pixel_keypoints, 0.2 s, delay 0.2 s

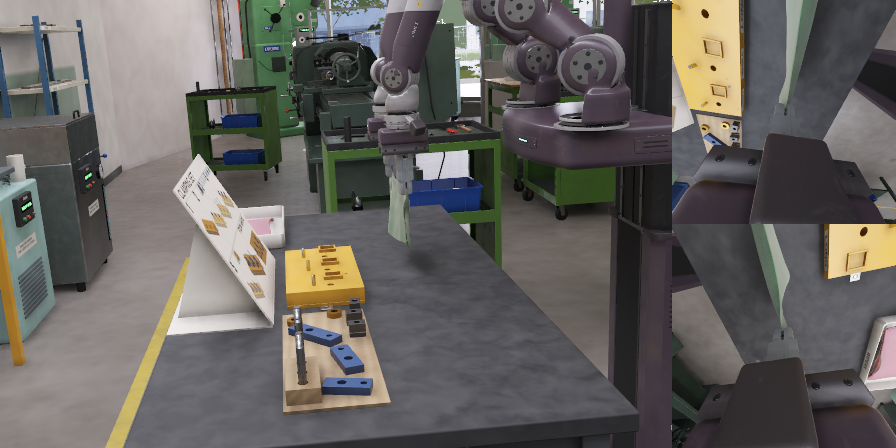R 128 -122 1763, 7 97 24, -100 9 -5, 2. L 142 -74 1569, 7 97 23, 99 -8 6, 2. Base. Camera 506, -6 -97 -24

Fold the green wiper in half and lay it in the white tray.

R546340509552416509545417509 L559354510565440510557441511 B500500500
